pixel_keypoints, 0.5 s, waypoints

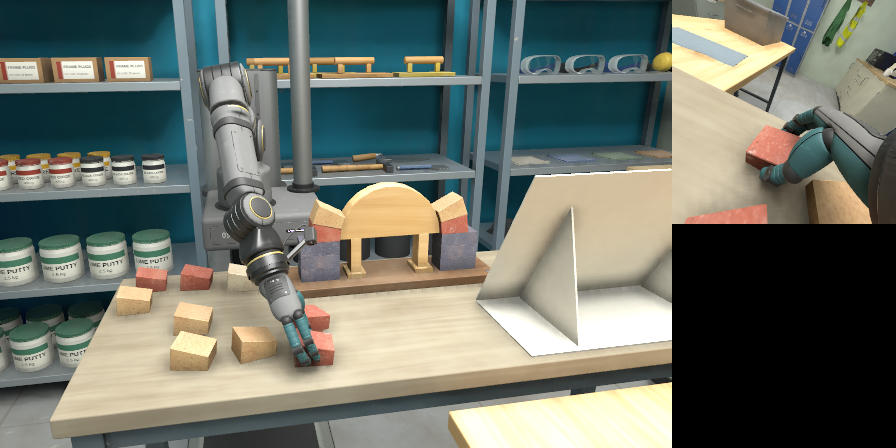R -38 180 772, 40 86 31, 10 29 -95, 48, tips 13 8 105, 18 68 105, 3 69 105. Base. Camera 423, -1 -95 -30

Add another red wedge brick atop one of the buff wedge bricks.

R439557491473647481475672504t502531494i500480497m500487498 B500500500
